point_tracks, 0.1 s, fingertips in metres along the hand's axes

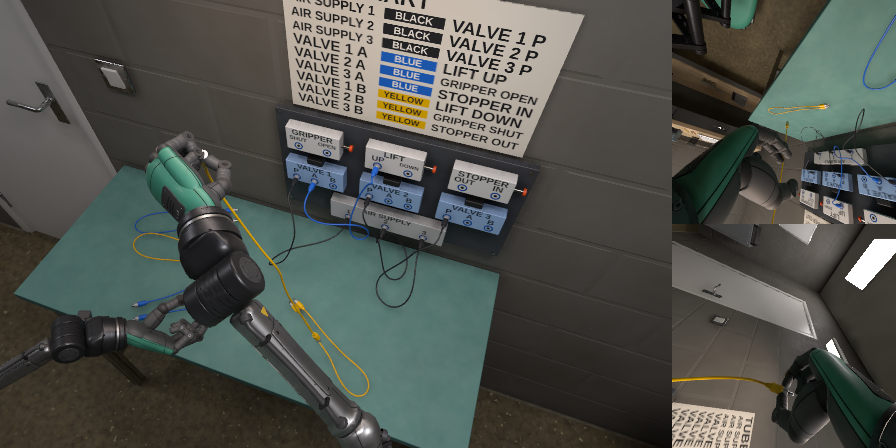R -169 -96 609, 22 -67 71, -92 -38 -7, 2, tips 19 34 106, 19 57 107, 7 45 63, -10 43 56, -22 42 51. L -273 163 919, 72 -57 38, -43 -81 -41, 29, tips 15 -25 124, 24 -69 125, 6 -69 125, -10 -40 66, -22 -39 60. Base. Camera 1104, -1 -59 -80
0: (159.5, 209.5, 0.525)
1: (212.1, 152.3, 0.610)
2: (196.4, 145.8, 0.609)
3 thumb: (0.019, 0.034, 0.106)
4 index: (0.019, 0.057, 0.107)
5 middle: (0.007, 0.045, 0.063)
6 ring: (-0.010, 0.043, 0.056)
7 little: (-0.022, 0.042, 0.051)
10: (141.4, 348.0, 0.873)
11: (188.5, 297.1, 0.909)
12: (202.4, 315.7, 0.929)
13 thumb: (0.015, -0.025, 0.124)
14 index: (0.024, -0.069, 0.125)
15 middle: (0.006, -0.069, 0.125)
16 ring: (-0.010, -0.040, 0.066)
17 little: (-0.022, -0.039, 0.060)
base: (0.000, 0.000, 0.000)

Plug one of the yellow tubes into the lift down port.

0: (159.7, 209.5, 0.525)
1: (211.8, 152.0, 0.610)
2: (197.2, 146.1, 0.609)
3 thumb: (0.019, 0.038, 0.104)
4 index: (0.020, 0.053, 0.105)
6 ring: (-0.010, 0.043, 0.057)
7 little: (-0.022, 0.042, 0.050)
10: (141.5, 348.1, 0.873)
11: (188.5, 297.1, 0.909)
12: (202.5, 315.9, 0.929)
14 index: (0.023, -0.070, 0.125)
15 middle: (0.006, -0.070, 0.125)
16 ring: (-0.010, -0.040, 0.065)
17 little: (-0.021, -0.039, 0.059)
